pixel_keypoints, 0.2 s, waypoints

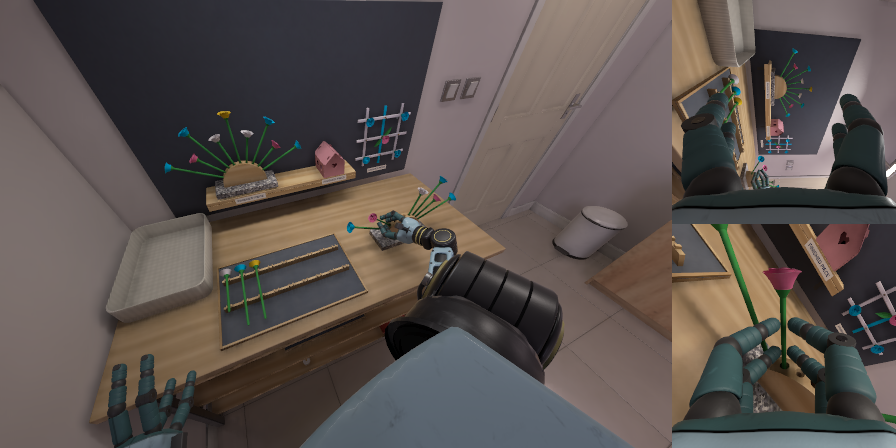R 176 -5 805, -60 -28 75, 37 -93 -5, 7, tips 19 -11 131, 19 11 131, -19 11 132, -19 -11 132. L -302 262 385, -34 -69 64, -4 -67 -74, 112, tips 19 66 131, 19 -66 131, -19 -66 131, -19 66 131. Base. Head -47 43. Camera 652, 0 -73 -69

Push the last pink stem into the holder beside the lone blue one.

R577513496545507497551487495t500487500i500512500m500514499r500487499 L310865500298714500345734500 B500500500 E500500
